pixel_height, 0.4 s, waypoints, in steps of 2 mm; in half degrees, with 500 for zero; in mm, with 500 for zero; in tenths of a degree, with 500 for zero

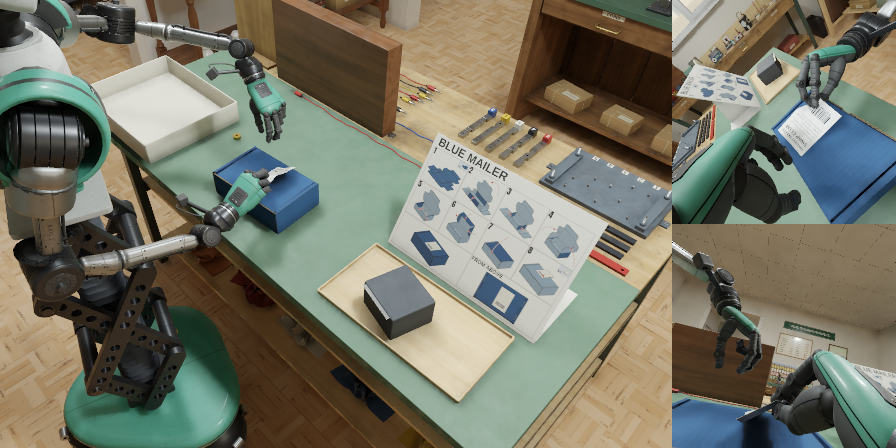R -191 905 1071, 35 42 84, 51 -84 21, 0, tips 15 38 124, 22 47 124, 5 49 122, -10 43 56, -22 42 51. L -187 872 1219, 0 100 1, -62 -1 78, 32, tips 15 -23 125, 24 -70 126, 6 -70 125, -10 -40 66, -21 -39 60. Base. Camera 1847, 0 71 71, 100 0 0

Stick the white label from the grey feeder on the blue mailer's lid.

R259176471500500500500t503509498i499496498m500498499r500500500l500500500 L265131487500500500500t500500500i500500500m500500500r500500500l500500500 B500500501
